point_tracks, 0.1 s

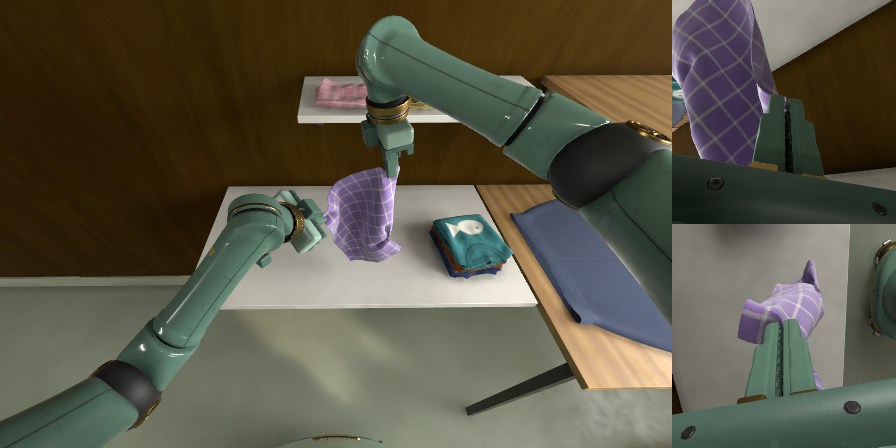R 109 -108 532, 19 59 78, 18 76 -62, 2. L -36 -12 579, 38 -6 92, -59 -78 19, 2. Base. Head 0 48. Camera 1444, 0 -67 -74
0: (387.6, 113.5, 0.438)
1: (388.0, 165.1, 0.539)
2: (391.4, 172.2, 0.525)
10: (288.1, 220.8, 0.468)
11: (315.3, 213.7, 0.581)
12: (321.2, 221.6, 0.576)
base: (0.000, 0.000, 0.000)
head: (0.002, 0.836)

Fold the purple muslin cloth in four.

0: (391.3, 118.4, 0.437)
1: (390.3, 167.9, 0.540)
2: (392.9, 174.8, 0.528)
10: (283.9, 210.4, 0.461)
11: (310.9, 207.3, 0.575)
12: (316.3, 217.0, 0.571)
